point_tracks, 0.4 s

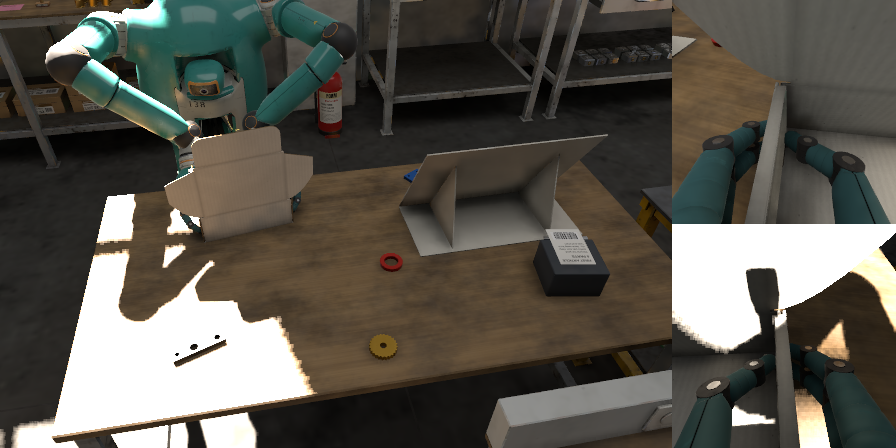R -334 6 1317, 16 98 -9, -95 13 -28, 6, tips 0 -16 145, 12 8 148, -12 7 147. L -127 -41 1373, 35 93 -8, -91 32 -27, 6, tips 0 8 142, 12 -15 147, -12 -15 146. Base. Camera 902, 0 -75 -66
0: (193.0, 178.1, 1.328)
1: (205.2, 224.7, 1.321)
2: (194.3, 226.2, 1.313)
3: (0.000, -0.016, 0.145)
4: (0.012, 0.008, 0.148)
5: (-0.012, 0.007, 0.147)
10: (269.8, 164.0, 1.383)
11: (280.9, 208.6, 1.370)
12: (290.4, 205.5, 1.377)
13: (0.000, 0.008, 0.142)
14: (0.012, -0.015, 0.147)
15: (-0.012, -0.015, 0.146)
base: (0.000, 0.000, 0.000)

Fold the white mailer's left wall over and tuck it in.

0: (192.8, 177.4, 1.328)
1: (208.4, 223.5, 1.320)
2: (191.0, 225.8, 1.309)
3: (0.000, -0.027, 0.145)
4: (0.012, 0.020, 0.147)
5: (-0.012, 0.019, 0.147)
10: (270.4, 162.8, 1.382)
11: (278.2, 208.3, 1.365)
12: (293.0, 203.7, 1.375)
13: (0.000, 0.019, 0.143)
14: (0.012, -0.024, 0.147)
15: (-0.012, -0.023, 0.146)
